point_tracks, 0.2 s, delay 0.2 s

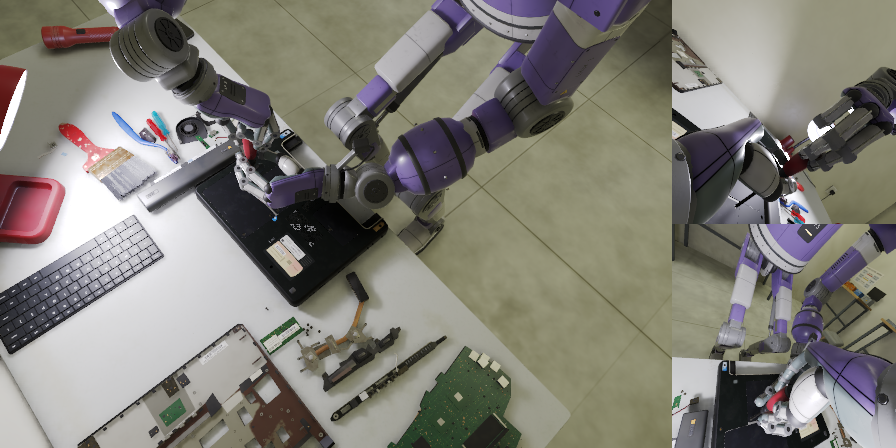R -141 -137 771, -8 49 87, 99 -2 11, 12, tips 14 32 123, 23 59 125, 6 61 125, -10 43 56. L -152 -113 812, -80 -56 24, 60 -67 45, 10, tips 16 -30 125, 21 -54 126, 4 -55 125, -9 -34 100. Base. Camera 788, 8 -45 -89
0: (241.4, 82.8, 0.667)
1: (237.6, 138.1, 0.769)
2: (258.0, 138.0, 0.773)
3: (0.014, 0.032, 0.123)
4: (0.023, 0.059, 0.125)
5: (0.006, 0.061, 0.125)
6: (-0.010, 0.043, 0.056)
10: (300.4, 195.0, 0.783)
11: (251.2, 151.4, 0.818)
12: (239.4, 161.9, 0.805)
13: (0.016, -0.030, 0.125)
14: (0.021, -0.054, 0.126)
15: (0.004, -0.055, 0.125)
16: (-0.009, -0.034, 0.100)
base: (0.000, 0.000, 0.000)

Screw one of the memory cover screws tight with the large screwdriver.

0: (241.7, 83.1, 0.670)
1: (244.2, 134.6, 0.777)
2: (252.2, 141.9, 0.771)
3: (0.017, 0.057, 0.113)
4: (0.022, 0.048, 0.120)
5: (0.005, 0.047, 0.118)
10: (300.3, 194.9, 0.783)
11: (251.1, 151.2, 0.818)
12: (239.2, 161.9, 0.805)
16: (-0.010, -0.035, 0.099)
